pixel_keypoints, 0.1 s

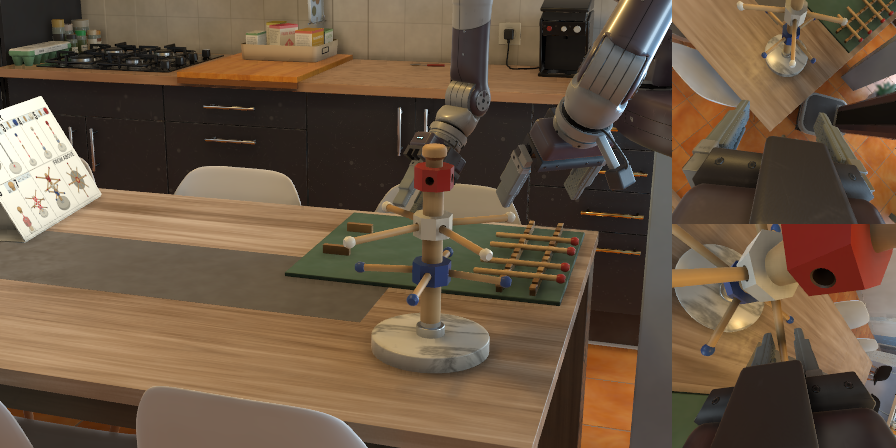R 126 -31 1751, -48 85 -21, -68 -51 -52, 30. L 271 -45 1354, -22 59 78, 94 -10 34, 94. Base. Camera 1445, -1 -96 -29

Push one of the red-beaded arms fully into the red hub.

R611369510590466510571444511 L737359500 B500500500
